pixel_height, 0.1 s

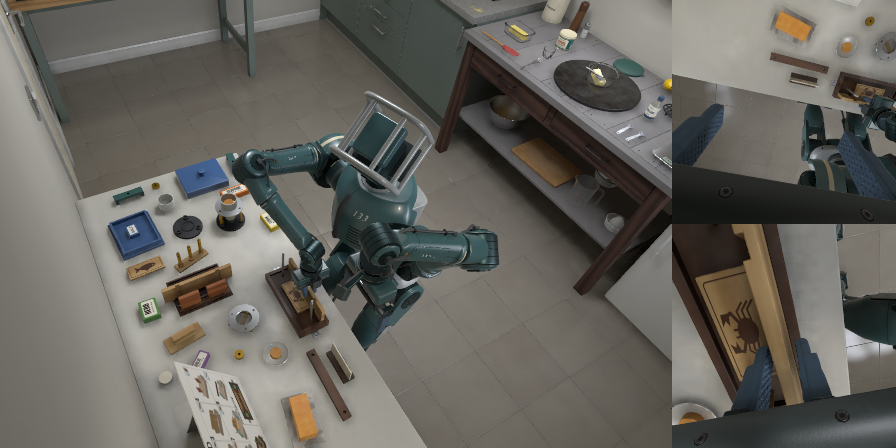R 33 1380 873, 0 100 0, 86 0 50, 24. L 137 899 542, 0 100 0, -50 0 87, 110. Base. Camera 1449, 7 76 64, 100 -9 0

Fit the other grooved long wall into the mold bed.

R307282117500501500500 L363304550 B500500500
